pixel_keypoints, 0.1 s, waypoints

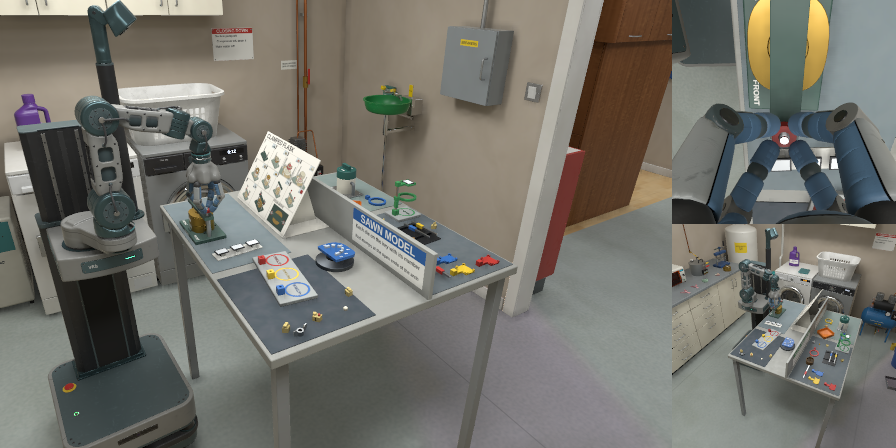R -432 -58 1604, -3 90 44, 98 11 -16, 19, tips 0 -18 157, 19 0 157, 0 20 157, -20 0 157. Base. Camera 1667, 3 -90 -44

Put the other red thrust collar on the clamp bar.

R367428504367478503374479504t500501499i499500499m500498499r502500499 B500500500
